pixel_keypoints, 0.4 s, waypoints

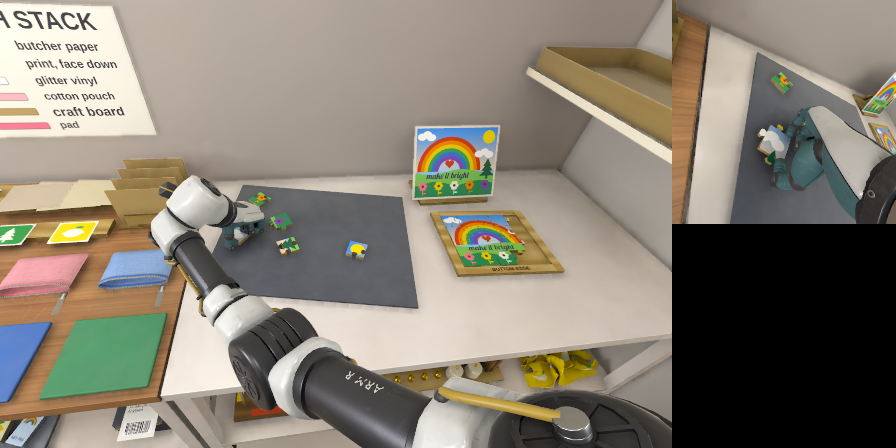R -220 36 777, -5 73 68, 44 -59 67, 23, tips 16 20 107, 17 73 107, 7 44 65, -9 41 58, -21 40 53. Base. Head -35 38. Camera 579, 5 -73 -68

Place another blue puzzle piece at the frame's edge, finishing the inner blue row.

R427441486429508494435497482t501513496i502488496m500502498r499503498l500501498 B500500500
